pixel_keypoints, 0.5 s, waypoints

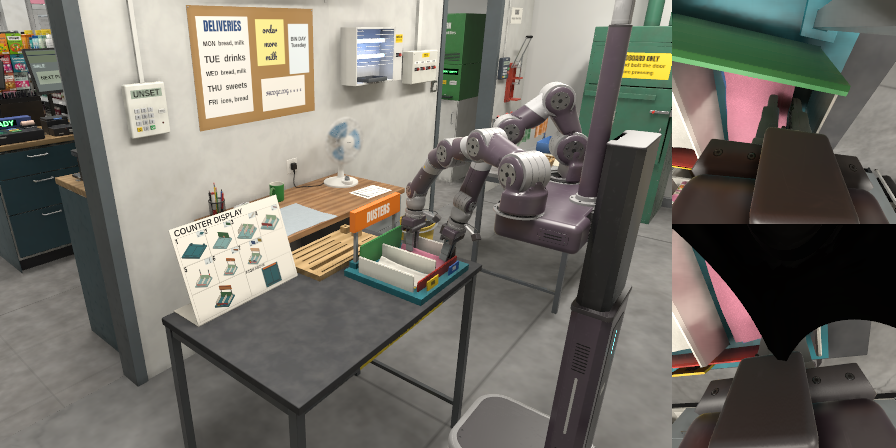R 397 116 1772, -20 86 47, 64 -24 72, 17. L 288 86 1861, -3 94 34, 65 -24 72, 18. Base. Camera 832, -1 -93 -37

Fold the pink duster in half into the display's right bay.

R618494494606538495611534495 L577478494577520495571524495 B500500500
